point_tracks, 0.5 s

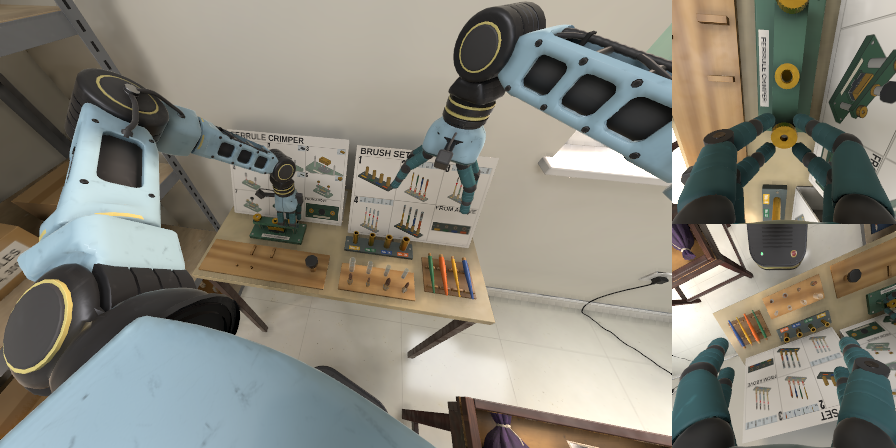R 183 -68 428, 0 62 78, -86 -40 32, 112, tips 19 -66 131, 19 66 131, -19 66 131, -19 -66 131. L -146 -13 749, 0 62 78, 12 -78 62, 18, tips 18 17 131, 19 -17 131, -19 -17 131, -19 17 131. Base. Camera 661, 0 -62 -78
0: (457.9, 127.4, 0.334)
1: (467.1, 200.2, 0.407)
2: (398.2, 176.2, 0.449)
3: (0.019, -0.066, 0.131)
4: (0.019, 0.066, 0.131)
5: (-0.019, 0.066, 0.131)
6: (-0.019, -0.066, 0.131)
10: (284.8, 193.1, 0.655)
11: (292.5, 214.9, 0.760)
12: (289.8, 223.6, 0.737)
13: (0.018, 0.017, 0.131)
14: (0.019, -0.017, 0.131)
15: (-0.019, -0.017, 0.131)
16: (-0.019, 0.017, 0.131)
base: (0.000, 0.000, 0.000)

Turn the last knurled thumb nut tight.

0: (457.9, 127.4, 0.334)
1: (467.2, 200.2, 0.407)
2: (398.2, 176.1, 0.449)
10: (284.9, 193.1, 0.655)
11: (286.5, 218.0, 0.752)
12: (295.9, 220.4, 0.746)
13: (0.018, 0.015, 0.131)
14: (0.019, -0.016, 0.131)
15: (-0.019, -0.015, 0.131)
16: (-0.019, 0.016, 0.131)
